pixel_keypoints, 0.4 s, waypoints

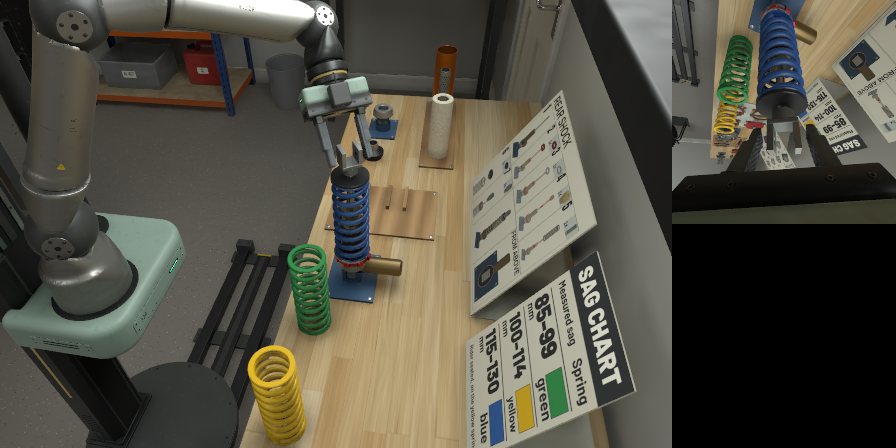R 23 -115 850, 26 97 3, 94 -26 22, 54. Camera 800, -4 -73 -68

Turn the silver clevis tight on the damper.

R498295444495413495532390508
